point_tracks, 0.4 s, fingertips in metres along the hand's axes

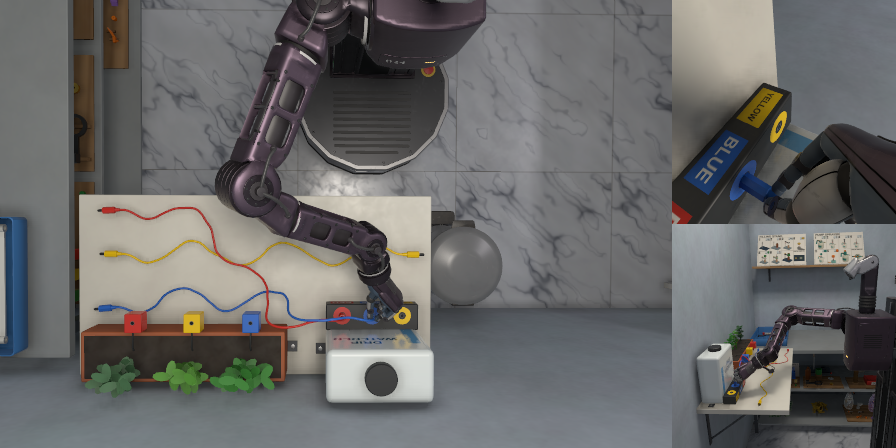R 81 193 1137, -37 77 52, 93 34 16, 0, tips 13 32 104, 14 46 106, 6 38 53, -8 36 47, -18 35 43. Base. Camera 1207, 2 2 -100
0: (398.6, 274.2, 1.075)
1: (369.3, 313.8, 1.136)
2: (378.0, 316.8, 1.139)
3 thumb: (0.013, 0.032, 0.104)
4 index: (0.014, 0.046, 0.106)
5 middle: (0.006, 0.038, 0.053)
6 ring: (-0.008, 0.036, 0.047)
7 little: (-0.018, 0.035, 0.043)
base: (0.000, 0.000, 0.000)

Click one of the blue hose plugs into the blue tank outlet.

0: (400.0, 271.3, 1.071)
1: (370.3, 311.4, 1.131)
2: (379.2, 314.4, 1.134)
3 thumb: (0.013, 0.030, 0.104)
4 index: (0.014, 0.048, 0.105)
5 middle: (0.006, 0.036, 0.057)
6 ring: (-0.008, 0.034, 0.052)
7 little: (-0.018, 0.034, 0.046)
